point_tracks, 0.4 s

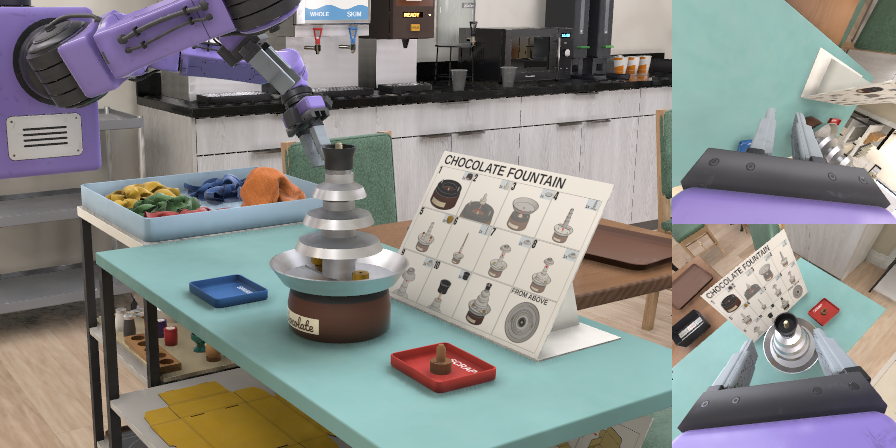R -79 -231 1510, 71 70 11, -8 23 -97, 80. L -30 -139 1949, 36 91 -20, 57 -38 -73, 26. Base. Camera 537, 0 -97 -23
0: (233.0, 27.2, 1.497)
1: (290.0, 78.2, 1.558)
2: (282.2, 82.9, 1.461)
10: (300.4, 106.0, 1.973)
11: (326.6, 152.0, 1.933)
12: (314.5, 161.5, 1.966)
base: (0.000, 0.000, 0.000)

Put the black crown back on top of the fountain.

0: (230.3, 21.1, 1.495)
1: (287.3, 72.7, 1.556)
2: (279.0, 76.9, 1.459)
10: (300.6, 106.1, 1.973)
11: (326.8, 152.1, 1.933)
12: (314.7, 161.6, 1.966)
